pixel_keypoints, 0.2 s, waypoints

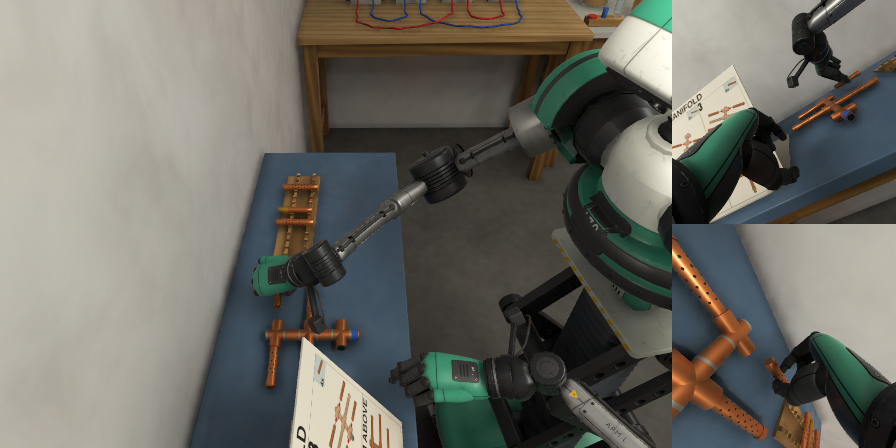R -123 139 1008, 0 26 97, -100 6 -2, 4, tips 16 33 124, 16 58 125, 6 45 63, -10 42 56, -22 41 51. L 124 270 815, -51 53 68, 86 39 33, 29, tips 15 -16 124, 15 -76 126, 6 -44 74, -10 -40 66, -21 -39 60. Base. Camera 837, -3 -72 -69

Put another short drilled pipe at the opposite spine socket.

R431594504445605504437605504t502514495i502487495m500499500r500500500l500500500 L620701500582741499561730501t500499500i500500500m500500500l500500500
